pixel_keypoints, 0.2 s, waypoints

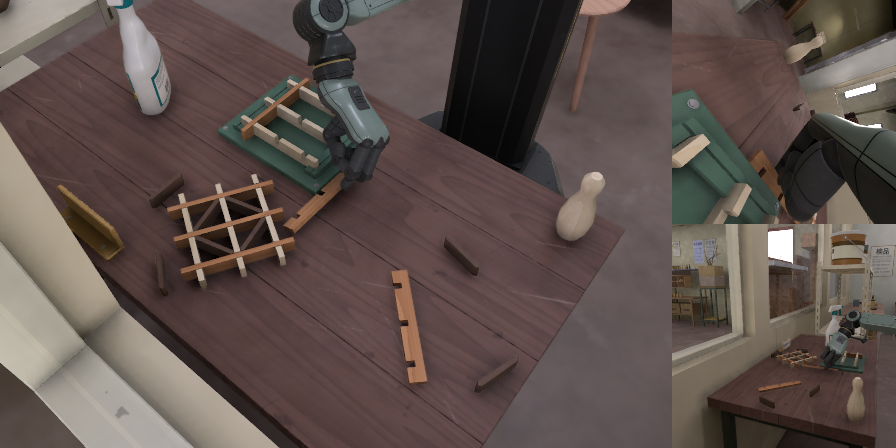R 14 -74 987, -30 83 47, 77 50 -39, 0, tips 27 53 96, 23 60 150, 8 52 90, -13 48 80. Base. Camera 777, -2 -59 -80

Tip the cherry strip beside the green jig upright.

R527328497500424498509432498t500500500i501493498m500500500r500500501 B499500500
